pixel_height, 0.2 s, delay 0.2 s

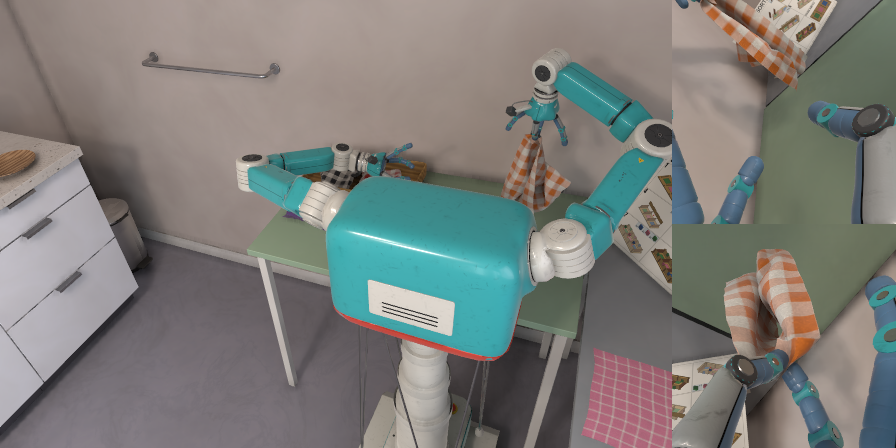R 481 728 1235, 4 98 20, 54 -19 82, 0, tips 0 -5 124, 75 0 122, 0 7 123, -75 0 122. L 145 874 1319, 95 17 -27, -28 5 -96, 50, tips 0 32 123, 96 0 108, 0 -32 123, -96 0 108. Base. Camera 1095, -6 62 78, 100 9 0

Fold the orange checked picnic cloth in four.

R529123410503500500500t500533469i500500500m500459456r499500500 L408171221500500500501t500500500i500500500m500500500r500500500 B500500500
